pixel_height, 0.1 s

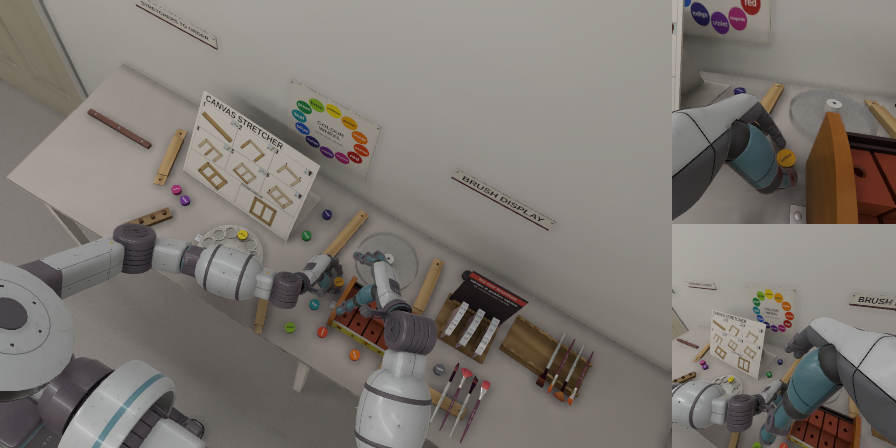R 166 1252 426, -54 82 20, 34 0 94, 119, tips 21 -14 152, 30 130 154, 6 130 154. L 174 1661 573, 58 81 -9, -15 0 -99, 24, tips 21 -27 153, 22 -88 155, 9 -54 93. Base. Camera 1682, 9 90 42, 99 -10 0

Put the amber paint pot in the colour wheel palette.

R351282430t500500500i500500500m500500500 L336279022500500500495t500496500i500505500m500500500 B500500500
